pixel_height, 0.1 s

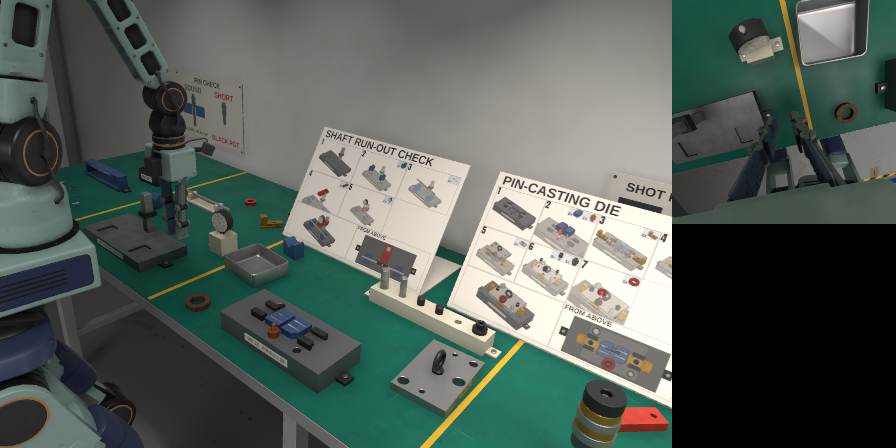R -323 493 1019, 0 100 0, 75 0 -66, 25. Base. Camera 601, 2 42 91, 100 -5 0

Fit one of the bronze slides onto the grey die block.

R181211139500504500511 B500500500
